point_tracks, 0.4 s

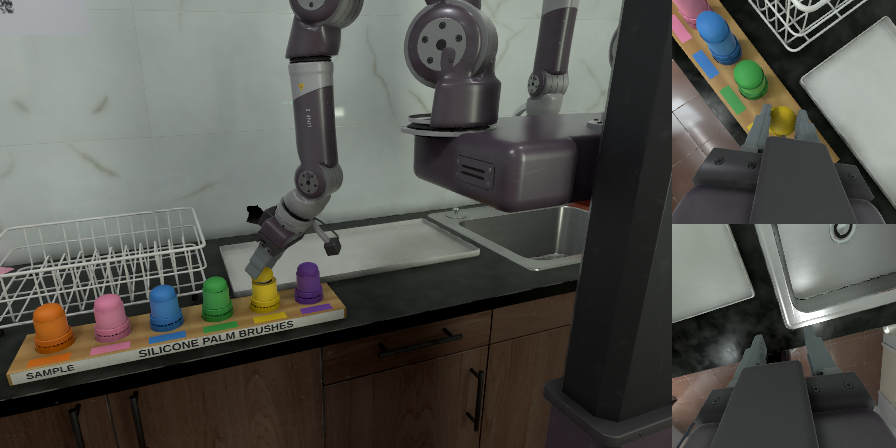R 447 -96 1062, -1 90 43, 97 -10 22, 56. L -142 79 865, -51 69 51, 45 -29 84, 37. Base. Camera 451, -2 -95 -31
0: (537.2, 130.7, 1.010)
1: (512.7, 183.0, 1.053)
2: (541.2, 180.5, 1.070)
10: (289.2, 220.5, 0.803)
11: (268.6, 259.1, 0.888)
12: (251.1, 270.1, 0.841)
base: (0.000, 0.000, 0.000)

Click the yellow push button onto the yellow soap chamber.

0: (537.8, 130.6, 1.010)
1: (513.2, 182.9, 1.053)
2: (541.7, 180.4, 1.070)
10: (290.3, 228.9, 0.808)
11: (268.2, 267.4, 0.888)
12: (254.0, 276.7, 0.849)
